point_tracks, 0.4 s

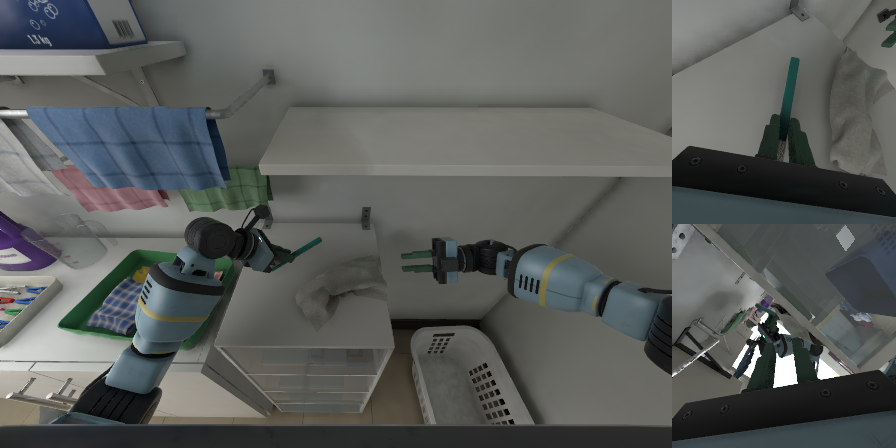R 187 102 593, -99 8 11, 10 99 14, 23. L -128 84 595, 54 28 79, 59 54 -60, 13. Base. Head 0 43. Camera 1397, 0 -73 -68
0: (453.0, 258.5, 0.580)
1: (405.0, 253.6, 0.590)
2: (405.9, 269.3, 0.596)
10: (248.3, 245.5, 0.500)
11: (289.6, 258.6, 0.585)
12: (283.9, 250.9, 0.605)
base: (0.000, 0.000, 0.000)
head: (0.001, 0.749)

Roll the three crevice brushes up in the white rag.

0: (455.8, 268.9, 0.571)
1: (407.8, 264.0, 0.574)
2: (407.5, 278.2, 0.589)
10: (237.2, 250.1, 0.494)
11: (277.5, 258.9, 0.590)
12: (273.4, 254.6, 0.601)
head: (-0.002, 0.748)
